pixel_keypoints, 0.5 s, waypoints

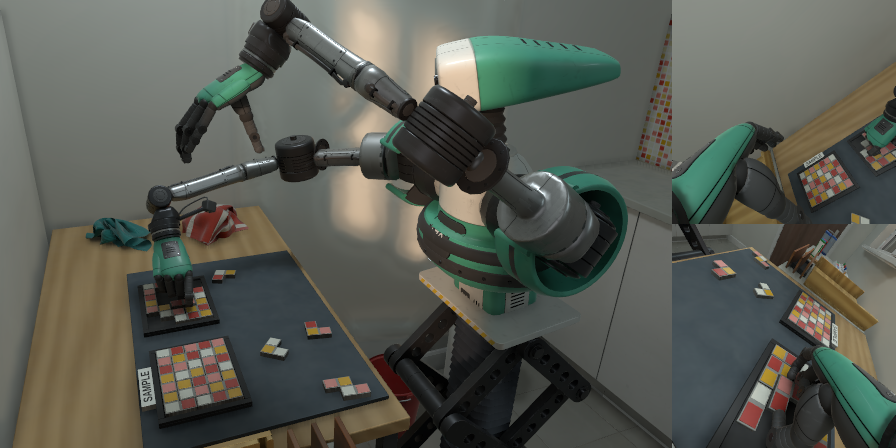R -317 163 1174, 4 90 43, 37 38 -85, 28, tips 16 18 107, 16 76 108, 7 45 63, -10 43 56, -22 42 51. L -181 -120 878, -2 92 40, 92 -13 36, 96, tips 15 12 123, 21 -106 124, 4 -106 125, -13 -107 122, -28 -104 102. Base. Camera 648, 2 -92 -39

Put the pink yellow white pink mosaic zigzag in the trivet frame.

R348529489353596492357615486t499493505i499506505m500498508r500498506l500498505 L382272500 B500500500
